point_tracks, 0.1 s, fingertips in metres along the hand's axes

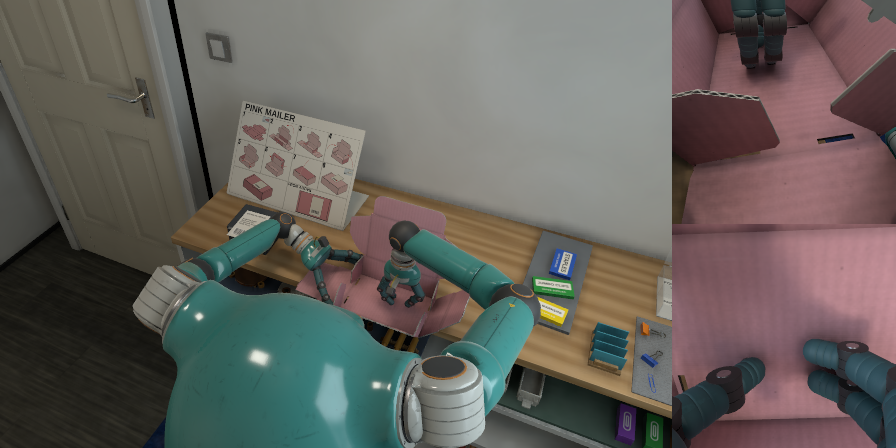R 165 195 1385, 4 71 70, -91 -27 33, 25, tips 0 -21 143, 12 20 144, -12 23 145. L 33 156 1428, 75 65 -11, -59 59 -54, 126, tips 0 82 142, 12 -83 141, -12 -80 143. Base. Camera 1890, -1 -76 -65
0: (401.5, 268.5, 1.301)
1: (407.7, 302.0, 1.377)
2: (391.1, 296.5, 1.392)
3 thumb: (0.000, -0.021, 0.143)
4 index: (0.012, 0.020, 0.144)
5 middle: (-0.012, 0.023, 0.145)
10: (313.4, 252.3, 1.440)
11: (330.8, 300.8, 1.388)
12: (363.0, 264.6, 1.467)
13 thumb: (0.000, 0.082, 0.142)
14 index: (0.012, -0.083, 0.141)
15 middle: (-0.012, -0.080, 0.143)
base: (0.000, 0.000, 0.000)

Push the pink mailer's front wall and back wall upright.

0: (401.9, 272.0, 1.307)
1: (410.2, 306.1, 1.381)
2: (390.0, 299.4, 1.399)
3 thumb: (0.000, -0.026, 0.145)
4 index: (0.012, 0.026, 0.146)
5 middle: (-0.012, 0.025, 0.146)
10: (314.6, 257.3, 1.431)
11: (336.6, 304.8, 1.382)
12: (364.4, 265.9, 1.465)
13 thumb: (0.000, 0.081, 0.142)
14 index: (0.012, -0.080, 0.144)
15 middle: (-0.012, -0.079, 0.144)
